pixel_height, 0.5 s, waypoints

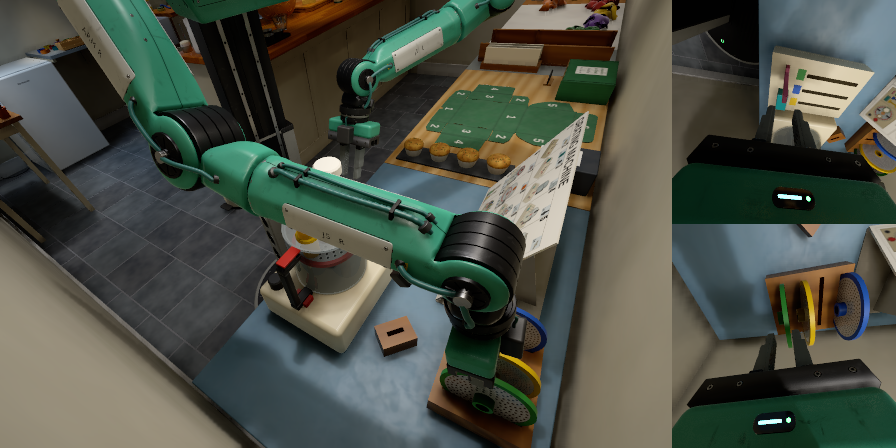R 135 449 169, 17 98 -9, 47 0 88, 24. L -23 445 641, -17 95 -25, 83 0 -56, 26. Base. Camera 628, -9 69 72, 99 13 0

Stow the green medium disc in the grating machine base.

R491365176499504498501 L350170183500500500500 B500500500
